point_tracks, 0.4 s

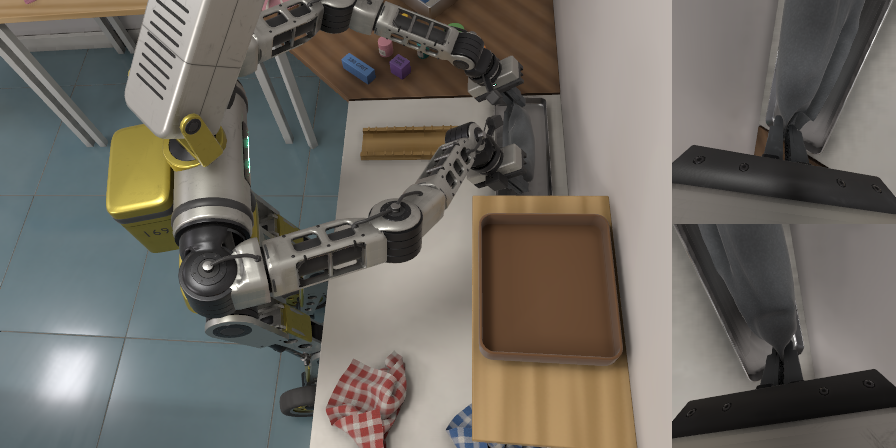R 392 -79 1278, 70 38 61, 71 -24 -66, 3. L 416 -279 1375, 70 38 60, -71 24 66, 5. Base. Camera 1222, -17 -45 -88
0: (488.9, 160.5, 1.205)
1: (514.7, 187.1, 1.286)
2: (524.7, 184.0, 1.270)
10: (488.2, 72.8, 1.303)
11: (512.0, 102.9, 1.384)
12: (521.9, 98.8, 1.367)
base: (0.000, 0.000, 0.000)

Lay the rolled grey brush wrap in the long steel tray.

0: (491.7, 159.8, 1.205)
1: (517.2, 186.8, 1.286)
2: (528.1, 183.4, 1.269)
10: (490.8, 73.0, 1.303)
11: (514.5, 102.9, 1.383)
12: (524.8, 98.6, 1.366)
